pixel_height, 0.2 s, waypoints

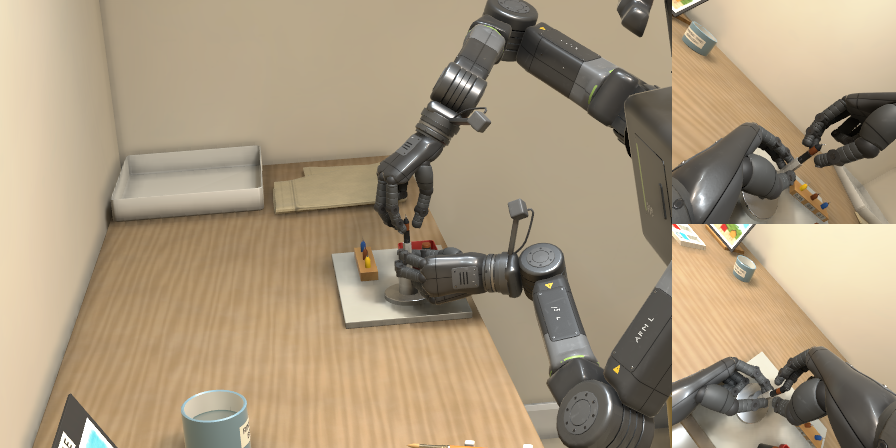R 78 601 1675, 0 100 0, -93 0 -38, 14, tips 15 32 124, 24 62 126, 6 61 125, -10 41 62, -22 40 56. L 78 658 1667, -56 9 83, 83 0 56, 6, tips 16 -35 124, 23 -56 126, 7 -57 125, -10 -43 56, -22 -42 51. Base. Camera 741, -2 34 94, 100 6 0

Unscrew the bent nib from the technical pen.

R407221140500557500499t500500500i499499499m500500500r500500501l501500501 L408256082500500500494t503479492i498513495m500507497r500500500l501501501 B500500500
